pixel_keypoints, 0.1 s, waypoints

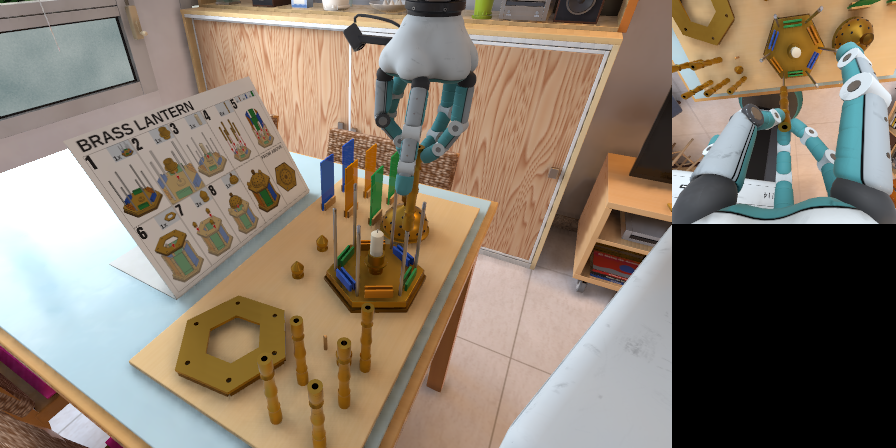R 102 -94 474, 1 82 58, 100 0 -1, 10, tips 0 -12 146, 89 -29 145, 8 11 146, -8 11 146, -89 -29 145. Camera 488, -1 -82 -58

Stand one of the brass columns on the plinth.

R591234505571389504588389504t500515490i501499499m490489492r509488492l499500500
